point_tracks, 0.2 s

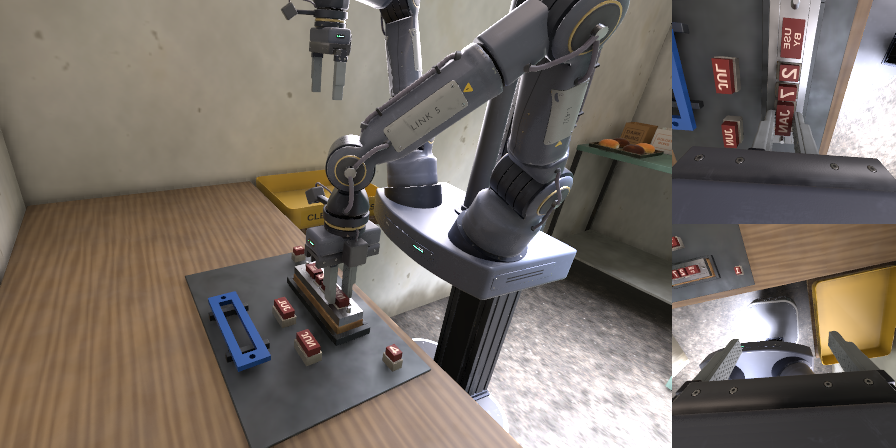R -21 -294 818, -7 90 43, -41 -42 81, 110. L 4 114 623, -7 90 43, 86 -16 48, 21. Camera 1295, 7 -90 -43
0: (328.7, 27.5, 0.765)
1: (337.5, 93.3, 0.765)
2: (314.5, 85.4, 0.870)
10: (343.5, 227.3, 0.571)
11: (347.9, 288.4, 0.633)
12: (326.8, 294.5, 0.613)

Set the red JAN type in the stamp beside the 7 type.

0: (328.6, 27.5, 0.765)
1: (337.3, 93.3, 0.765)
2: (314.3, 85.4, 0.870)
10: (343.3, 228.3, 0.571)
11: (351.2, 288.1, 0.636)
12: (323.1, 296.4, 0.610)
